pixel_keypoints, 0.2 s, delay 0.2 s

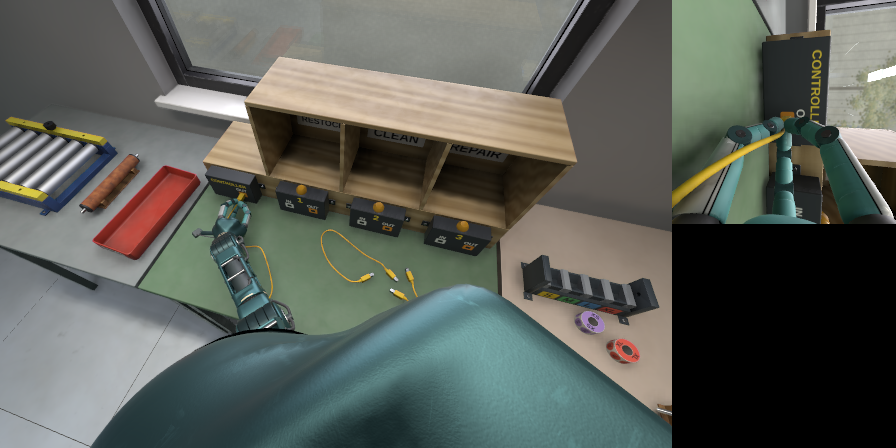R -319 -61 892, -3 -74 67, 54 -58 -61, 1, tips 0 -10 154, 8 4 153, -7 4 152. Base. Head -43 57. Camera 768, 0 -54 -84

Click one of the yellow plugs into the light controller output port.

R393510498400474507403463496t500489498i510506499m489506501 B500500500
